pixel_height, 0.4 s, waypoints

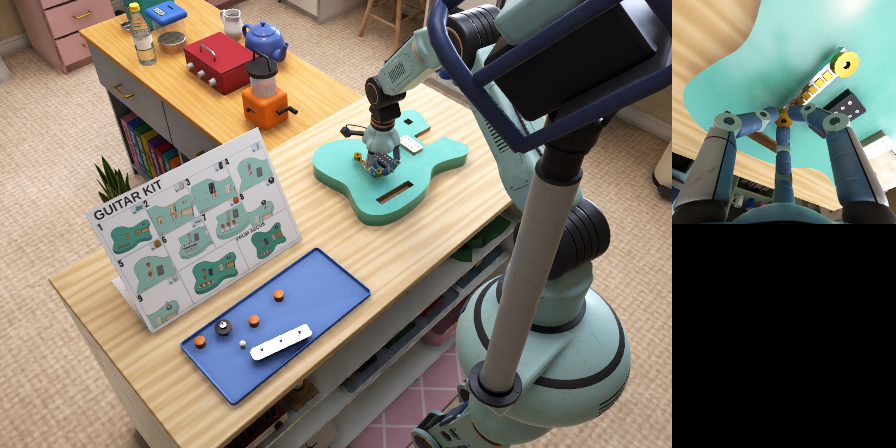R 123 1031 1140, 0 100 1, 61 -1 79, 15, tips 0 -15 146, 14 6 146, -15 7 147. Base. Camera 1105, 1 74 68, 100 -1 0

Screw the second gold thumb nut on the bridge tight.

R378169074500603501485t500509495i487497494m513489492 B500500500
